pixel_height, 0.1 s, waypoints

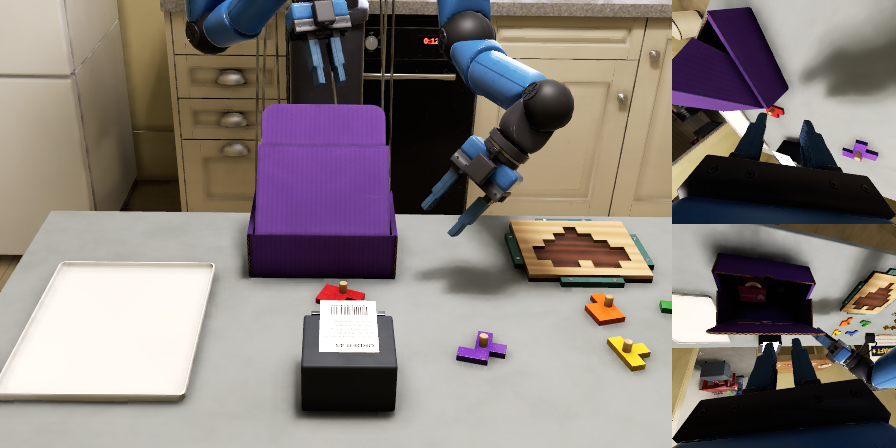R -6 464 1301, 20 80 -57, 94 0 34, 24. L 171 616 1116, -62 78 -8, 66 46 -59, 47. Base. Camera 737, 1 49 87, 100 -1 0

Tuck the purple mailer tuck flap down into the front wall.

R329078272 L421239100510514505500 B501500500
